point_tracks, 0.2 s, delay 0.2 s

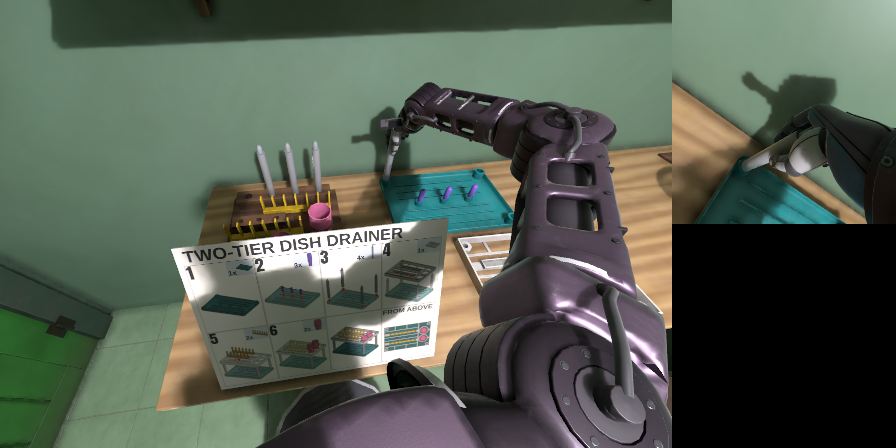R 162 -218 709, 0 61 79, -9 -79 61, 13, tips 13 25 104, 20 51 105, 5 50 105, -9 36 47, -18 35 42. Base. Camera 564, 0 -62 -78
0: (399.9, 106.7, 0.614)
1: (392.4, 151.1, 0.699)
2: (389.8, 144.3, 0.719)
3: (0.013, 0.025, 0.104)
4: (0.020, 0.051, 0.105)
5: (0.005, 0.050, 0.105)
6: (-0.009, 0.036, 0.047)
7: (-0.018, 0.035, 0.042)
base: (0.000, 0.000, 0.000)

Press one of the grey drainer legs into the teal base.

0: (399.3, 111.3, 0.623)
1: (391.5, 153.4, 0.712)
2: (389.9, 149.1, 0.724)
3: (0.014, 0.039, 0.100)
4: (0.019, 0.045, 0.103)
5: (0.005, 0.043, 0.102)
6: (-0.009, 0.036, 0.046)
